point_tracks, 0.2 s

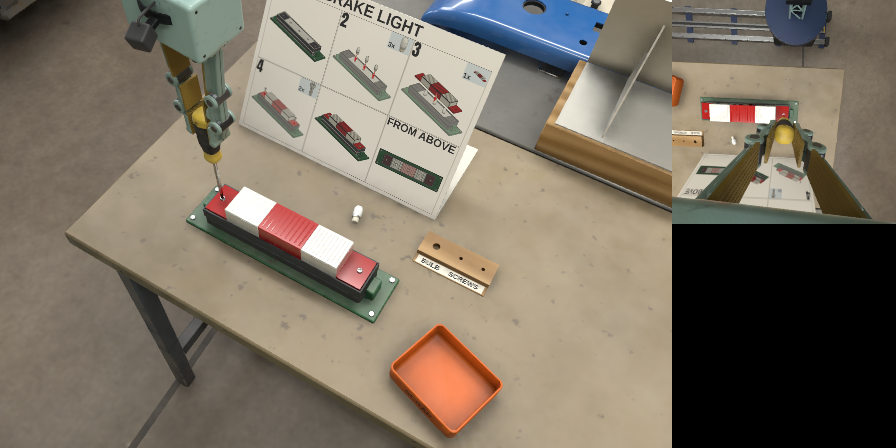R -184 -145 870, -3 56 83, -81 -50 31, 30. Camera 890, 3 -55 -83
0: (191.6, 54.8, 0.770)
1: (218.9, 129.2, 0.862)
2: (192.4, 113.2, 0.877)

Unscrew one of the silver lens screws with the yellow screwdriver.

0: (191.1, 55.7, 0.770)
1: (219.0, 124.6, 0.868)
2: (191.4, 118.5, 0.873)
